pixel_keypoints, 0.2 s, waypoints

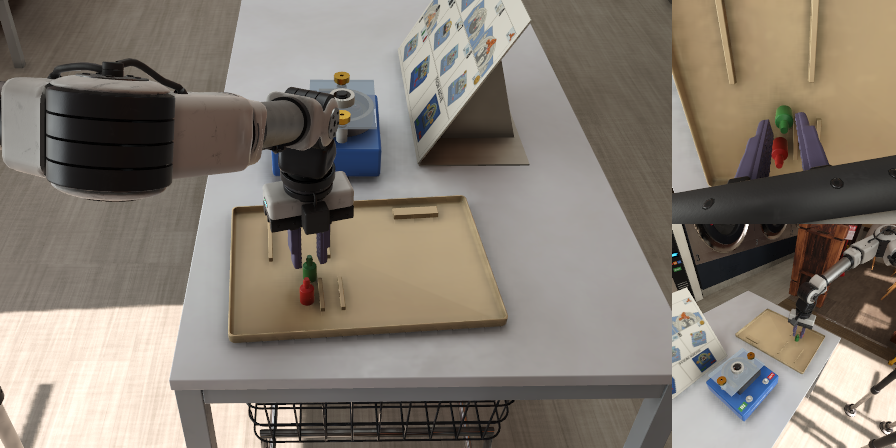R -37 44 1044, -1 76 65, 96 -18 23, 25. Base. Camera 750, 0 -77 -64

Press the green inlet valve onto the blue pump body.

R471447503457553502488544502 B500500500
